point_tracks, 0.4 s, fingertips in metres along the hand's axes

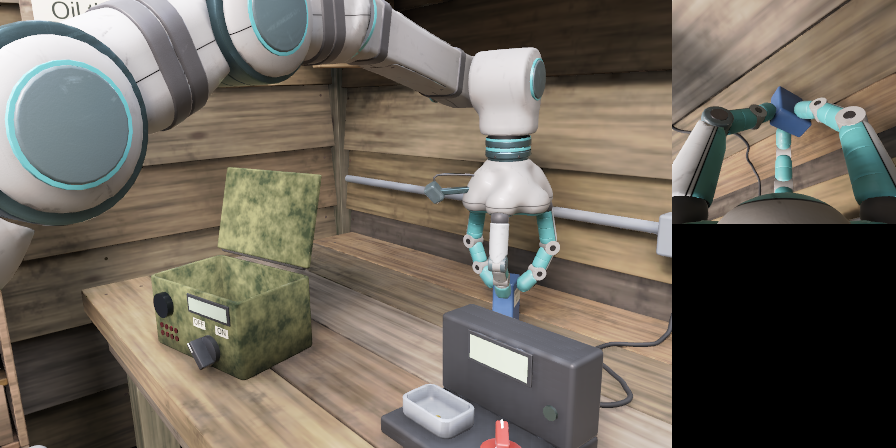R 246 83 814, 7 96 27, 45 -27 85, 28, tips 0 -22 178, 22 13 178, -21 12 178. Camera 1208, -4 -97 -23
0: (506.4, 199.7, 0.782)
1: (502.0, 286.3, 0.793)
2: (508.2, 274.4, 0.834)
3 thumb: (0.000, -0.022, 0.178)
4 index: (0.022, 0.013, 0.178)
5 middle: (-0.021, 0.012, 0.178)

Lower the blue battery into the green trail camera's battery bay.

0: (506.4, 198.3, 0.781)
1: (503.1, 283.1, 0.799)
2: (507.4, 274.9, 0.828)
3 thumb: (0.000, 0.000, 0.165)
4 index: (-0.006, -0.003, 0.159)
5 middle: (0.007, -0.004, 0.159)
